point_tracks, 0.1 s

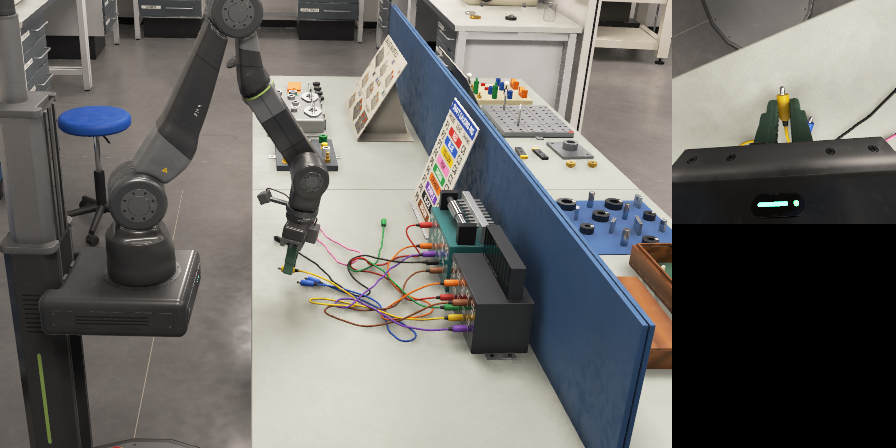R -102 94 1901, -21 87 44, 18 -40 90, 12. Base. Camera 1786, 3 -91 -41
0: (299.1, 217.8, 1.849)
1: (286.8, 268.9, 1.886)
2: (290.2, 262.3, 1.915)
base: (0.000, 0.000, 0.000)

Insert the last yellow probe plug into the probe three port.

0: (314.8, 209.5, 1.847)
1: (302.7, 257.7, 1.899)
2: (307.7, 254.4, 1.914)
